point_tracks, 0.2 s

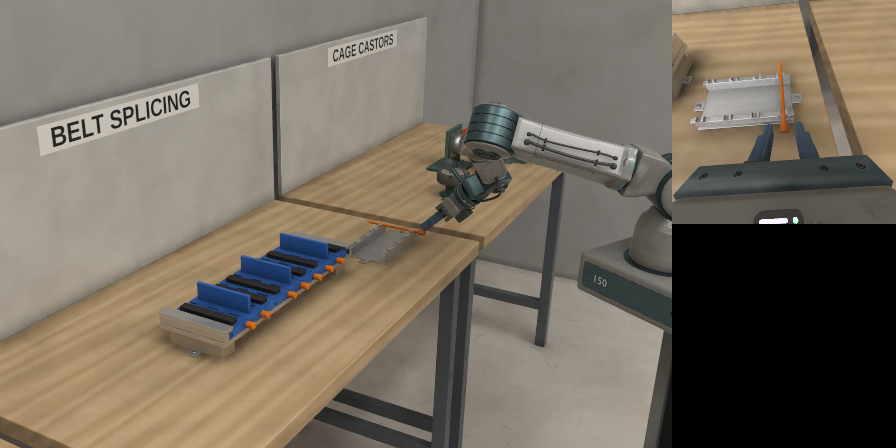R 238 -2 2044, -62 51 59, 50 -32 81, 30. Base. Camera 802, 0 -93 -36
0: (461.5, 197.3, 1.974)
1: (423.9, 225.4, 2.024)
2: (431.9, 219.1, 2.065)
base: (0.000, 0.000, 0.000)

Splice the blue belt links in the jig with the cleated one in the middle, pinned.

0: (458.9, 204.6, 1.984)
1: (421.6, 232.3, 2.035)
2: (429.6, 225.9, 2.075)
